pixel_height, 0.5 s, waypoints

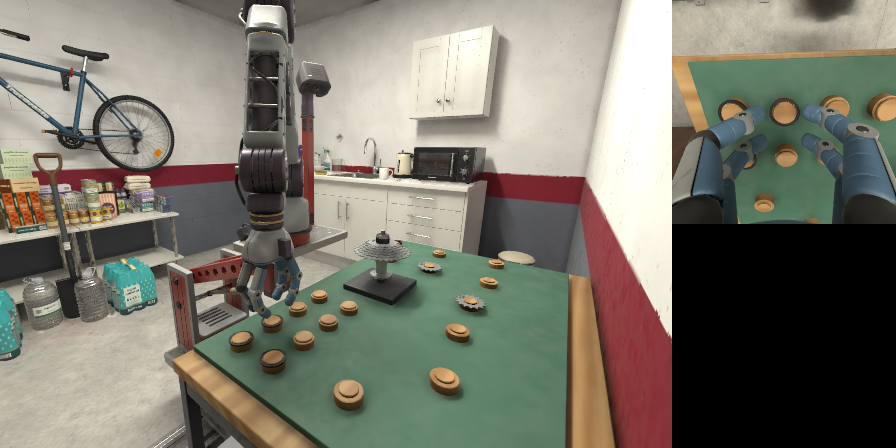R -122 289 530, 0 100 0, 61 0 79, 39, tips 19 -27 147, 18 27 146, -18 28 146, -18 -27 146. Camera 359, 0 24 97, 100 -1 0

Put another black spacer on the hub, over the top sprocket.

R271317033500500500499i500500500m500500500r500500500
